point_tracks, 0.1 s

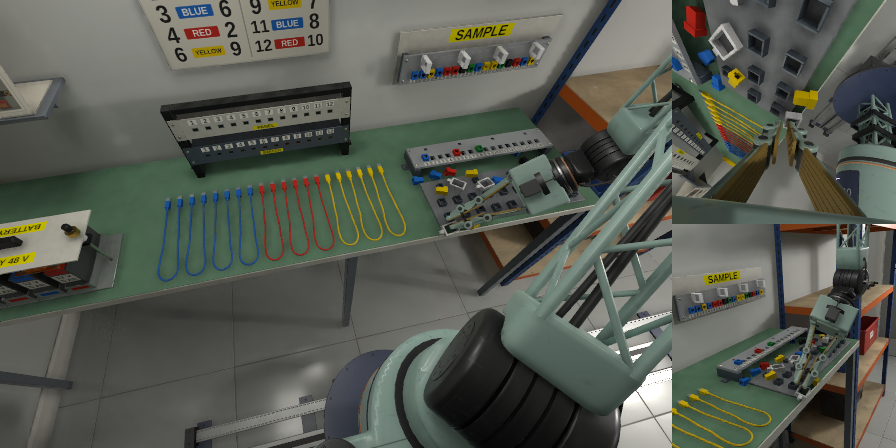R 332 -11 820, -71 39 58, 37 92 -17, 12. Base. Camera 1579, 0 -55 -84
0: (502.0, 199.7, 0.750)
1: (454.0, 213.6, 0.822)
2: (459.0, 224.2, 0.817)
base: (0.000, 0.000, 0.000)

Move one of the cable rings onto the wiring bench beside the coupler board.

0: (497.4, 201.7, 0.756)
1: (450.1, 215.2, 0.829)
2: (455.1, 225.7, 0.824)
